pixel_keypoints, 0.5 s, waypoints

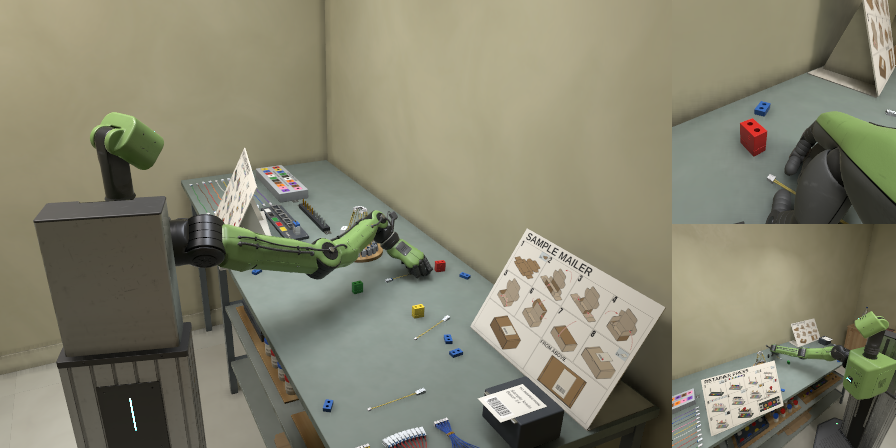R 265 155 1899, 35 71 61, 69 25 -68, 9, tips 18 30 106, 18 65 107, 6 44 74, -10 40 66. Base. Camera 913, -1 -91 -41

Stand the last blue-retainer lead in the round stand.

R572533500580570498585573502t500504501i501491501m500500500r500500500 B500500500
